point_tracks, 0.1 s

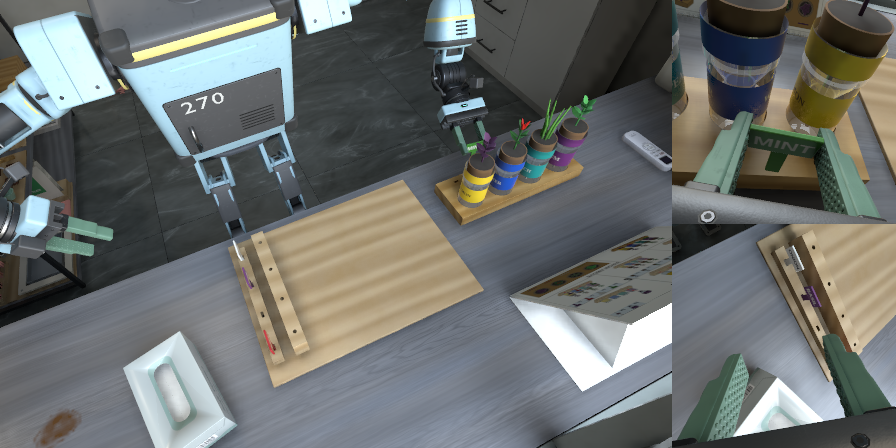R -423 31 702, 59 26 77, 78 -44 -45, 56. L 351 -194 1015, 26 94 -21, -96 25 -10, 45. Base. Camera 841, -7 -58 -81
0: (11.4, 222.6, 0.610)
1: (83.3, 249.3, 0.719)
2: (105.3, 231.2, 0.685)
10: (458.1, 104.8, 1.040)
11: (461.5, 149.4, 1.012)
12: (485.4, 143.6, 1.019)
base: (0.000, 0.000, 0.000)

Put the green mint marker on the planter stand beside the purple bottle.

0: (11.4, 222.5, 0.610)
1: (83.3, 249.2, 0.719)
2: (105.3, 231.1, 0.684)
10: (475.5, 97.1, 1.042)
11: (481.4, 141.6, 1.017)
12: (503.3, 135.5, 1.025)
